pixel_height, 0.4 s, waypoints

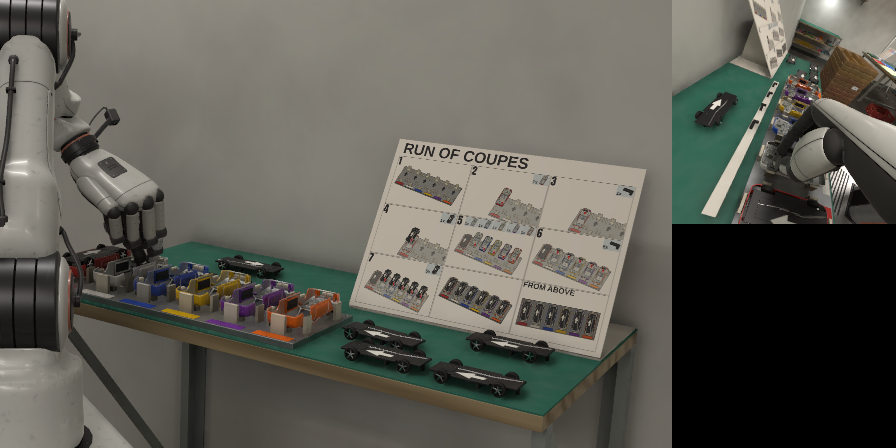R -302 453 1774, 16 96 21, 81 0 -59, 0, tips 21 53 176, 23 79 178, 10 64 89, -14 60 80, -31 60 72. Base. Camera 497, 1 21 98, 100 -5 0

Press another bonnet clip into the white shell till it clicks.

R144259034487501508500t501509497i501492497m500500500r499500501l501500500 B500500500
